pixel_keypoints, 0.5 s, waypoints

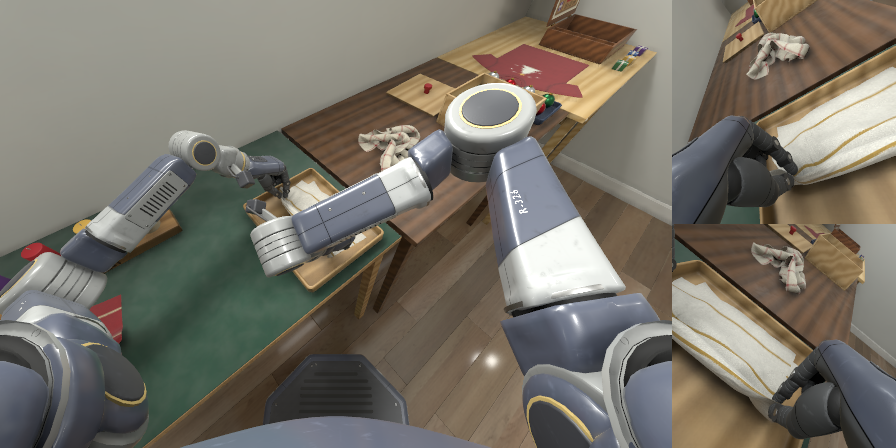R -21 46 576, -4 47 88, 66 -65 38, 0, tips 16 37 125, 17 50 125, 7 45 63, -10 43 56, -22 42 51. L -147 -79 664, 12 59 80, -69 63 -36, 0, tips 13 -45 124, 22 -55 126, 6 -45 63, -10 -43 56, -22 -42 51. Base. Head 0 55. Camera 555, 0 -57 -82

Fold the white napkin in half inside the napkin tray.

R475520520474558516480548516t502522491i503480490m500500500r500500500l501499501 L416426518430480515436473515t505482493i498518492m500500501r500500500l501501501 B500499499
